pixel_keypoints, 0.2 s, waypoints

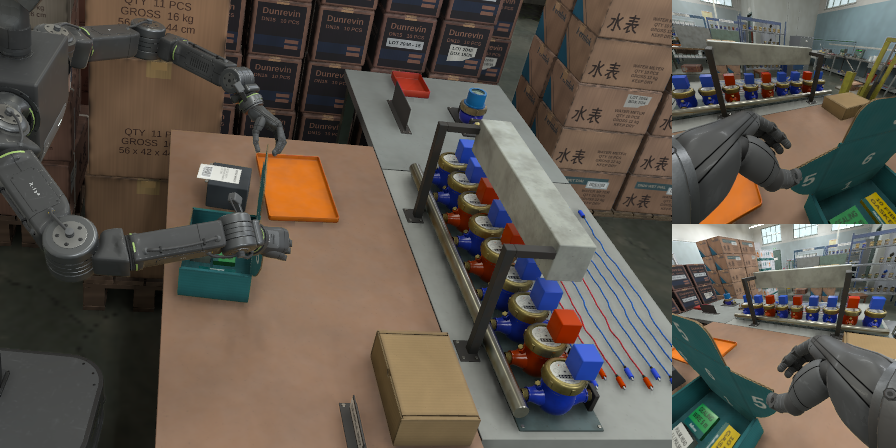R -147 36 1666, -30 16 94, 95 1 30, 30, tips 12 18 104, 17 61 105, 3 61 105, -10 61 103, -24 63 92. L -176 -189 1989, -11 98 -19, -98 -13 -12, 29, tips 13 -18 104, 18 -59 105, 3 -61 105, -10 -62 102, -23 -63 92. Base. Camera 2053, 18 -81 -55

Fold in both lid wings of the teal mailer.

R442511500418524500444524501t500499500i500501501m499500500l500500500 L436321500420386500442391500t500500501i500498500m500500500r500500500l500500500 B500500500
